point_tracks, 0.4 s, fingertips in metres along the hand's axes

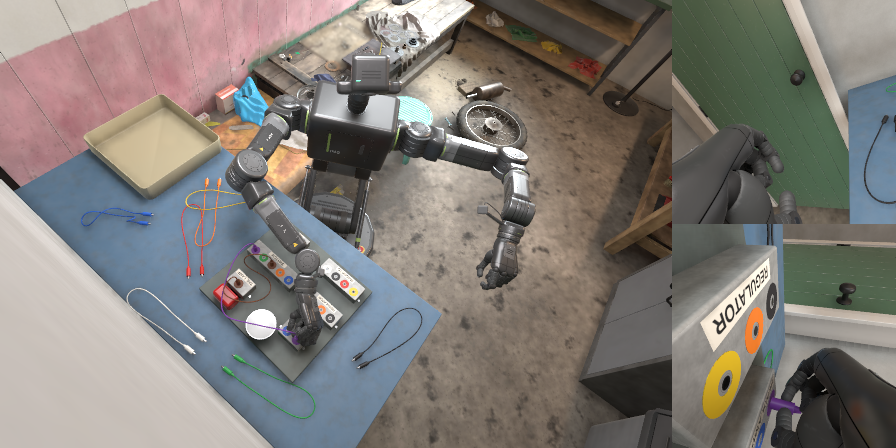R -114 321 1014, -60 79 11, 73 60 -34, 0, tips 16 37 106, 18 57 109, 6 45 63, -10 42 56, -22 42 51. L 406 164 1042, -38 73 57, 8 -58 81, 11, tips 17 -29 106, 18 -65 108, 6 -43 74, -10 -40 66, -22 -39 60. Base. Camera 1103, 13 -51 -85
0: (319.3, 306.2, 1.000)
1: (290.9, 337.2, 1.017)
2: (296.0, 342.3, 1.010)
3 thumb: (0.016, 0.037, 0.106)
4 index: (0.018, 0.057, 0.109)
5 middle: (0.006, 0.045, 0.063)
6 ring: (-0.010, 0.042, 0.056)
7 little: (-0.022, 0.042, 0.051)
10: (505.9, 252.0, 0.974)
11: (477.5, 277.3, 1.055)
12: (479.9, 285.0, 1.030)
13 thumb: (0.017, -0.029, 0.106)
14 index: (0.018, -0.065, 0.108)
15 middle: (0.006, -0.043, 0.074)
16 ring: (-0.010, -0.040, 0.066)
17 little: (-0.022, -0.039, 0.060)
base: (0.000, 0.000, 0.000)

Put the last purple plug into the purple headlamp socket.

0: (319.1, 307.1, 1.013)
1: (291.1, 337.6, 1.030)
2: (296.1, 342.7, 1.023)
3 thumb: (0.022, 0.062, 0.087)
4 index: (0.024, 0.032, 0.087)
6 ring: (-0.010, 0.043, 0.056)
7 little: (-0.021, 0.042, 0.051)
10: (506.0, 251.6, 0.974)
11: (477.6, 277.0, 1.054)
12: (480.1, 284.7, 1.029)
13 thumb: (0.017, -0.028, 0.106)
14 index: (0.018, -0.066, 0.108)
16 ring: (-0.010, -0.040, 0.067)
17 little: (-0.021, -0.039, 0.060)
